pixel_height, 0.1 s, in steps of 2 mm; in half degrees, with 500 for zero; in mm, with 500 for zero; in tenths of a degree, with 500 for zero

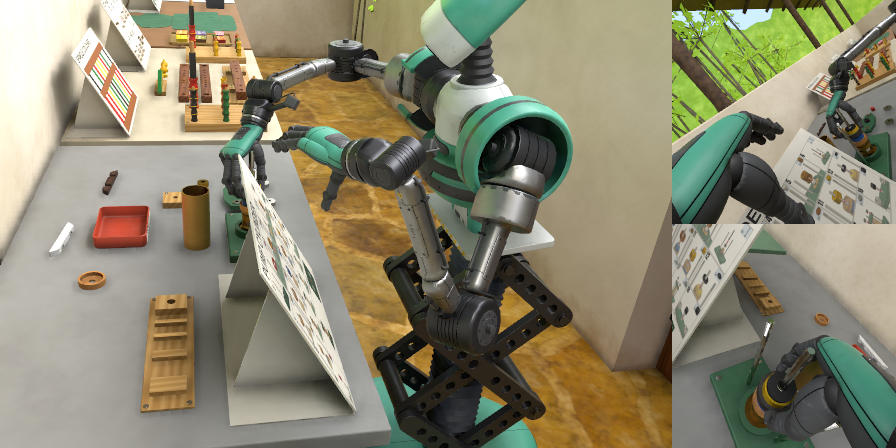R -146 591 1281, 22 96 -18, -65 0 -76, 44, tips 15 17 124, 24 77 125, 6 75 125, -10 40 59, -21 40 53. L -16 419 979, -40 80 45, 54 60 -59, 96, tips 15 12 123, 21 -106 124, 4 -106 125, -13 -107 122, -28 -104 102. Base. Camera 1536, 3 46 89, 100 -7 0

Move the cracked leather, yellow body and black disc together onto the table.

R250179483500500500486t501507499i499496499m500497499r500501499l500501499 L308173559
